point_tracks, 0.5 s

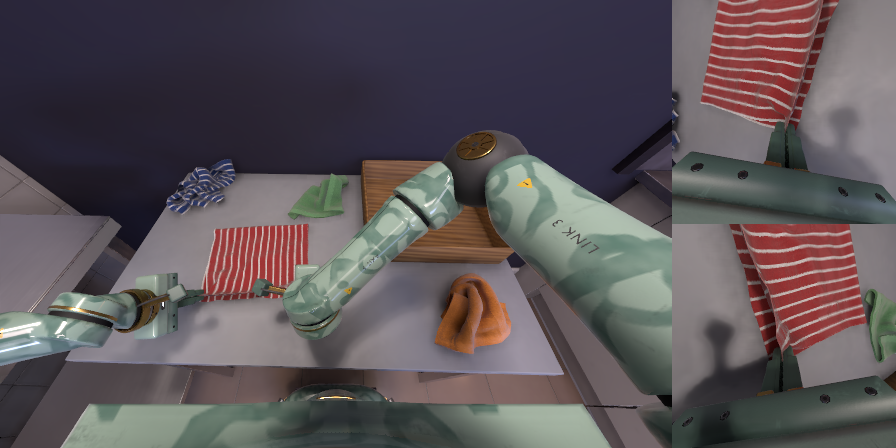R -77 151 533, -21 15 97, -2 -99 15, 2. L -324 166 520, 18 14 97, 11 98 -16, 2. Base. Head 0 52. Camera 1337, 0 -62 -79
0: (307.1, 294.2, 0.417)
1: (302.5, 291.0, 0.532)
2: (302.6, 281.6, 0.535)
10: (143.5, 306.1, 0.403)
11: (195.7, 299.4, 0.519)
12: (195.6, 289.7, 0.522)
base: (0.000, 0.000, 0.000)
head: (0.000, 0.908)

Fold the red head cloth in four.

0: (307.5, 294.7, 0.418)
1: (302.8, 291.7, 0.532)
2: (302.9, 282.9, 0.536)
10: (143.3, 306.7, 0.405)
11: (195.4, 300.3, 0.520)
12: (195.3, 290.6, 0.523)
head: (0.002, 0.907)
